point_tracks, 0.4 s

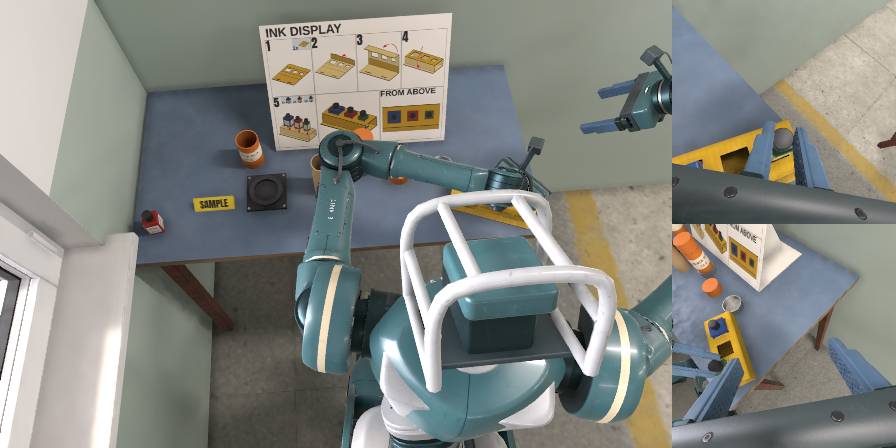R 526 -229 1048, -54 1 84, 53 -78 34, 90. L 417 -90 1105, 56 -12 82, 65 68 -35, 20. Base. Camera 1094, -4 -43 -90
0: (659.1, 96.8, 0.946)
1: (586.0, 129.1, 1.029)
2: (605.5, 90.4, 1.066)
10: (515.3, 183.8, 1.007)
11: (538.6, 186.7, 1.098)
12: (523.9, 174.3, 1.112)
base: (0.000, 0.000, 0.000)

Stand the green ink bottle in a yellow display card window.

0: (659.1, 96.7, 0.946)
1: (586.0, 129.0, 1.029)
2: (605.4, 90.3, 1.066)
10: (514.0, 186.9, 1.016)
11: (535.3, 187.9, 1.109)
12: (524.4, 178.7, 1.120)
